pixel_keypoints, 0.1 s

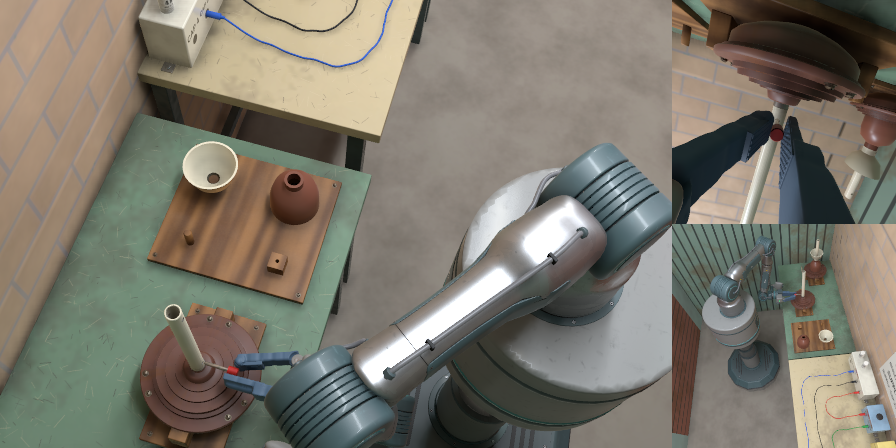R -161 241 1212, -96 -20 21, -27 86 -43, 14. Camera 2063, 3 -44 -90

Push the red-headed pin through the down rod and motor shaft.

R466751501397711500391738501
